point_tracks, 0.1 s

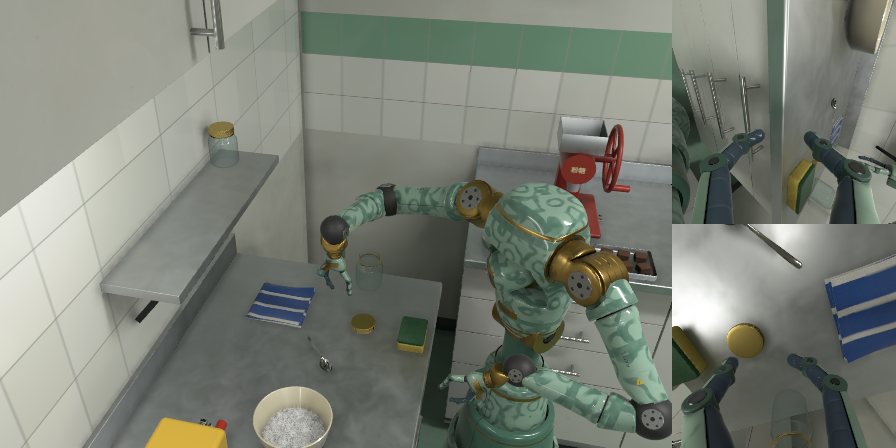R -3 157 1589, 1 84 55, -86 -28 43, 38, tips 0 -42 97, 0 7 97. L 246 370 1397, -75 40 52, -59 -76 -28, 30, tips 0 21 97, 0 -20 97. Camera 1118, -1 -84 -55
0: (333.5, 246.6, 1.523)
1: (344.1, 289.6, 1.577)
2: (324.0, 282.0, 1.602)
3: (0.000, -0.042, 0.097)
4: (0.000, 0.007, 0.097)
10: (495.6, 376.5, 1.334)
11: (440.9, 383.9, 1.390)
12: (453.4, 399.5, 1.404)
13: (0.000, 0.021, 0.097)
14: (0.000, -0.020, 0.097)

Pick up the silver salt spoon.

0: (330.8, 252.0, 1.520)
1: (340.7, 293.8, 1.577)
2: (322.2, 288.4, 1.595)
3: (0.000, -0.037, 0.097)
4: (0.000, 0.001, 0.096)
10: (498.7, 381.0, 1.344)
11: (443.1, 387.0, 1.395)
12: (454.6, 402.5, 1.410)
